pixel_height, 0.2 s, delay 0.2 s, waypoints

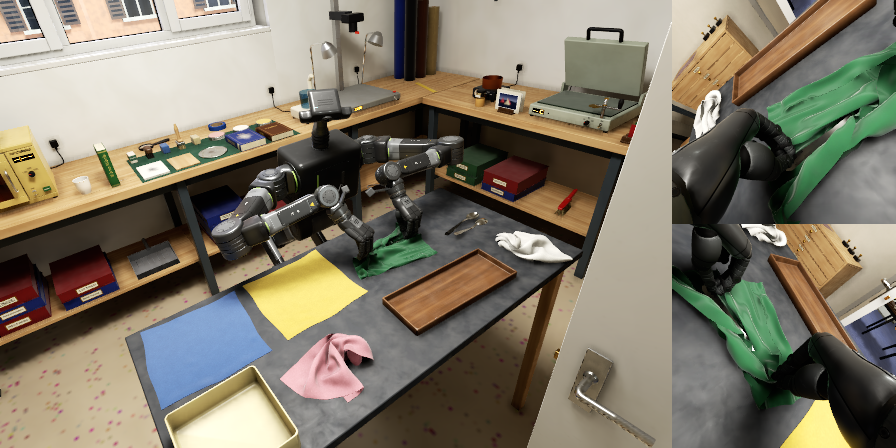R 27 776 1031, 0 100 0, 91 1 -41, 0, tips 13 46 124, 22 51 126, 4 47 125, -13 47 122, -28 49 109. L 183 802 1149, 0 100 0, -62 0 79, 0, tips 16 -44 124, 23 -53 125, 7 -51 125, -10 -41 63, -21 -39 57. Base. Camera 823, -4 54 84, 100 8 0

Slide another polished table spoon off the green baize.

R362251047t507535481i496478489m501490494r500500500l500500500 L406232026t500495498i499502499m500503498r500501501l499500500 B500500500
